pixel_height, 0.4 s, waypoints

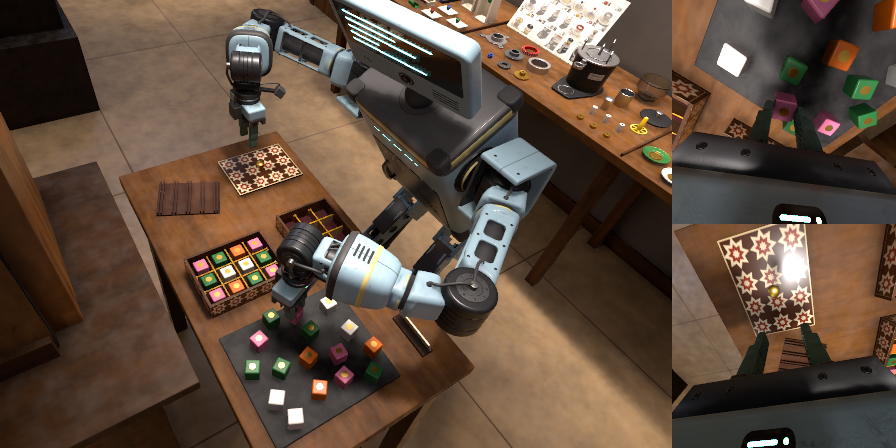R -147 820 1032, 0 100 0, 54 0 -84, 45. L 9 892 553, 0 100 0, -53 -1 -85, 29. Base. Camera 968, 8 74 67, 99 -11 0

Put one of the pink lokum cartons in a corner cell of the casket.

R247136148 L294269101504462499497 B500500500
